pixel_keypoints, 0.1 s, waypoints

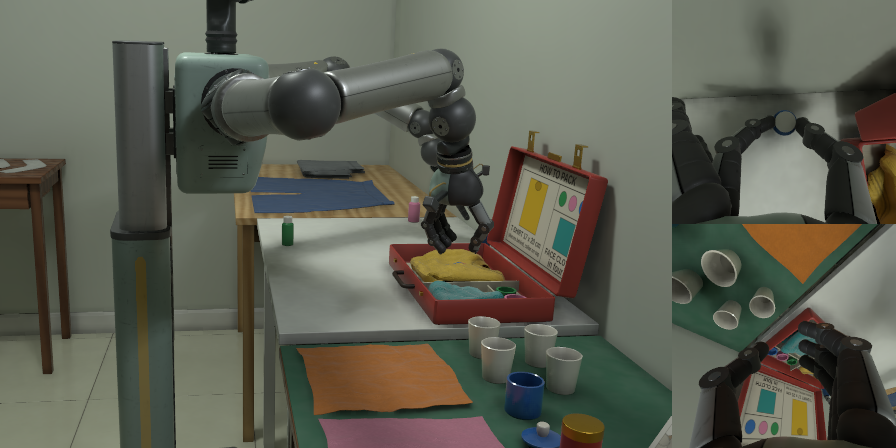R 221 31 1327, 13 87 47, -83 -16 54, 34, tips 0 -27 145, 23 25 147, 0 25 146, -23 25 147. L 391 -2 1982, 57 80 21, 2 24 -97, 21, tips 0 21 145, 23 -103 129, 0 -17 147, -23 -99 132. Base. Camera 1312, 3 -97 -24

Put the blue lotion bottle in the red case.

R619434500638530499607521501t500499500i500500501m500500500r500500500 L621443500645499504644496496t500491496i500506505m500516493r500501501 B500500500
